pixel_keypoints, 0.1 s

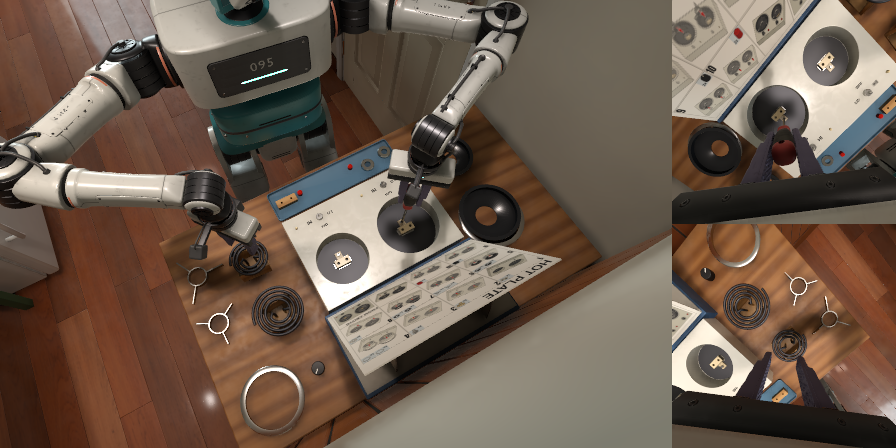R -212 45 887, 1 37 93, -91 -37 16, 45. L 178 -61 942, 2 37 93, -98 -18 9, 32. Base. Camera 1809, -1 -38 -93

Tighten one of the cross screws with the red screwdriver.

R392499500418537500393520500 L581423497564459495581460499 B500500500
